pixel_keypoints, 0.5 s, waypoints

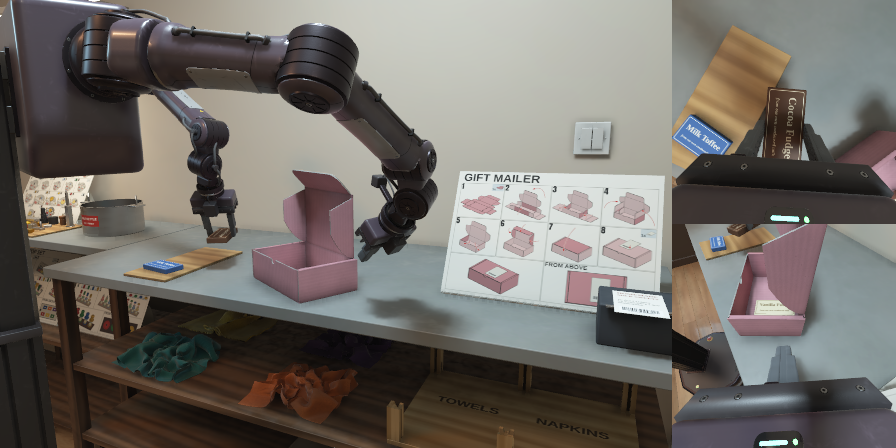R 61 65 1061, -40 55 73, 79 -19 58, 0. L -312 21 1368, 7 83 56, 100 -3 -9, 54. Base. Camera 378, -2 -98 -19

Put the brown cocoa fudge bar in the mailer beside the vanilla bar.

R555498500524546500531543500 L391446473418508443407503478 B500500500
